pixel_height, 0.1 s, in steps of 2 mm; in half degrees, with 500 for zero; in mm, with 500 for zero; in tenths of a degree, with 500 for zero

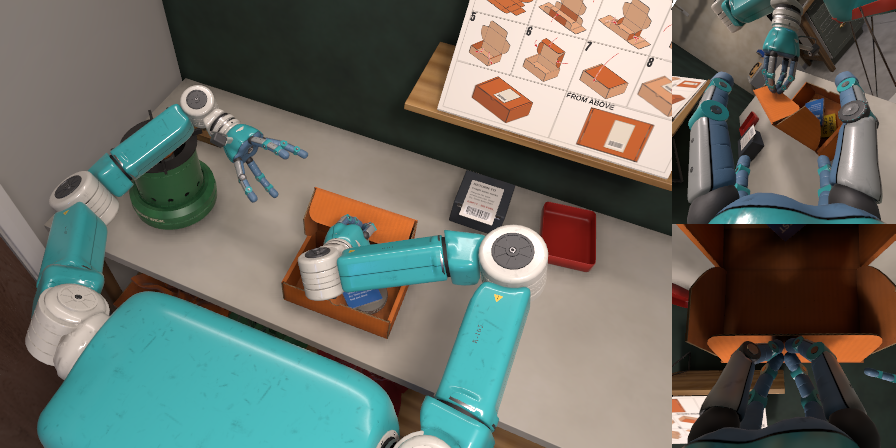R 58 879 650, 33 52 79, -50 -61 61, 5, tips 0 -10 124, 11 0 124, 0 9 123, -9 0 124. L -103 834 751, 75 27 -60, -62 0 -78, 126, tips 0 73 123, 73 0 123, 0 -73 123, -73 0 123. Base. Camera 1945, 1 80 60, 100 -1 0

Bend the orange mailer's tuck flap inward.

R359219555503500498499t500500500i503500501m500499500r501500500 L277174556t500499500i500500500m500500500r500500500 B500500500
